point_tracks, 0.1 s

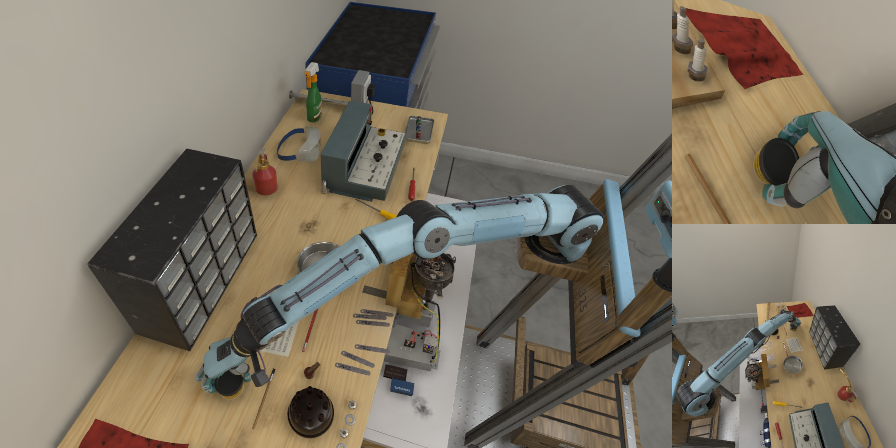R -246 361 1022, 1 67 74, -98 16 -14, 63, tips 15 7 124, 24 85 125, 6 84 125, -10 43 55, -22 41 51. Camera 1038, -1 -67 -74
0: (217.0, 356.9, 0.933)
1: (245.8, 376.5, 1.028)
2: (209.4, 384.1, 1.017)
3: (0.015, 0.007, 0.124)
4: (0.024, 0.085, 0.125)
5: (0.006, 0.084, 0.125)
6: (-0.010, 0.043, 0.055)
7: (-0.022, 0.041, 0.051)

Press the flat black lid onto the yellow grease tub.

0: (217.7, 354.7, 0.934)
1: (246.6, 376.2, 1.027)
2: (208.9, 383.5, 1.015)
3: (0.015, 0.005, 0.124)
4: (0.024, 0.087, 0.125)
5: (0.006, 0.086, 0.125)
6: (-0.010, 0.044, 0.055)
7: (-0.021, 0.041, 0.051)
